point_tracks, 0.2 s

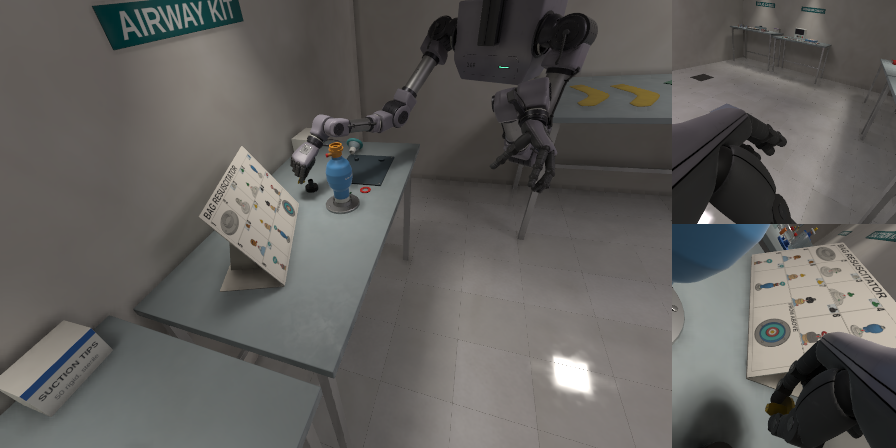R -133 -176 1220, -26 74 62, -48 45 -75, 1, tips 14 34 124, 21 57 126, 5 44 67, -12 41 59, -27 38 54. L 435 -122 759, -52 80 28, -39 -52 76, 96, tips 15 12 123, 26 -105 124, 5 -106 125, -16 -106 122, -40 -102 103. Base. Camera 654, -12 -79 -60
0: (307.3, 151.3, 1.146)
1: (302.6, 177.4, 1.228)
2: (299.6, 179.2, 1.213)
3: (0.014, 0.034, 0.124)
4: (0.021, 0.057, 0.126)
5: (0.005, 0.044, 0.067)
6: (-0.012, 0.041, 0.059)
7: (-0.027, 0.038, 0.054)
10: (547.7, 129.5, 0.725)
11: (494.2, 164.2, 0.803)
12: (533.4, 183.0, 0.715)
13: (0.015, 0.012, 0.123)
14: (0.026, -0.105, 0.124)
15: (0.005, -0.106, 0.125)
16: (-0.016, -0.106, 0.122)
17: (-0.040, -0.102, 0.103)
base: (0.000, 0.000, 0.000)

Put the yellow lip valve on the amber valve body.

0: (303.9, 143.2, 1.145)
1: (303.2, 171.3, 1.224)
2: (299.9, 172.8, 1.210)
3: (0.016, 0.040, 0.123)
4: (0.020, 0.052, 0.124)
6: (-0.011, 0.041, 0.059)
10: (547.8, 129.5, 0.725)
11: (494.2, 164.3, 0.803)
12: (533.4, 183.1, 0.715)
